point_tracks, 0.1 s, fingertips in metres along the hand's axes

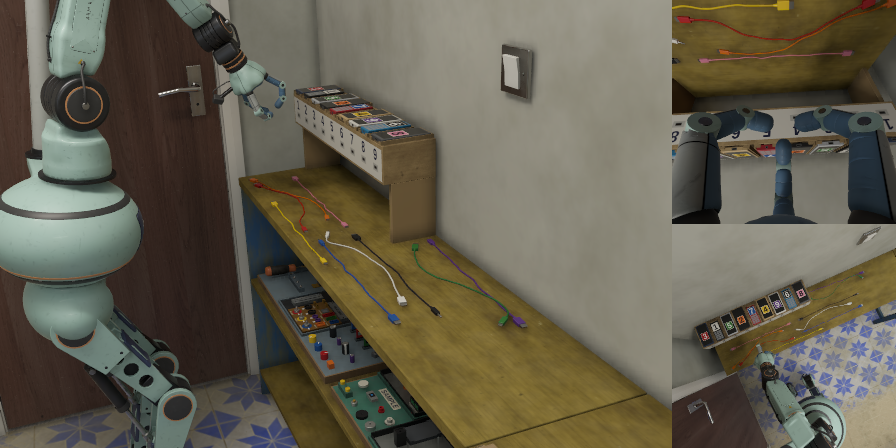R -159 -281 1921, 52 68 51, 10 -64 76, 26, tips 0 -21 133, 18 10 132, -18 10 132. Base. Camera 1460, -5 -93 -37
0: (244.2, 74.5, 1.860)
1: (270.4, 116.6, 1.904)
2: (273.4, 106.9, 1.939)
3 thumb: (0.000, -0.021, 0.133)
4 index: (0.018, 0.010, 0.132)
5 middle: (-0.018, 0.010, 0.132)
base: (0.000, 0.000, 0.000)

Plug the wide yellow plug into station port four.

0: (247.0, 85.6, 1.855)
1: (271.1, 126.6, 1.914)
2: (274.3, 114.7, 1.945)
3 thumb: (0.000, -0.020, 0.132)
4 index: (0.019, 0.010, 0.132)
5 middle: (-0.019, 0.010, 0.132)
